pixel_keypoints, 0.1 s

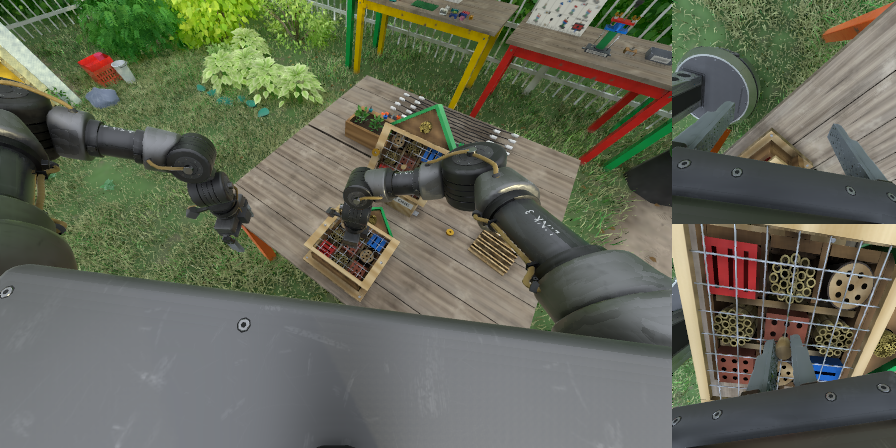R 58 62 791, 0 48 88, 28 -84 46, 17. L -281 21 690, 0 48 88, 6 -88 48, 110. Base. Camera 847, 0 -48 -88

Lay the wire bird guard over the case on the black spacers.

R518503513514531514516521508 L392478500 B500500500
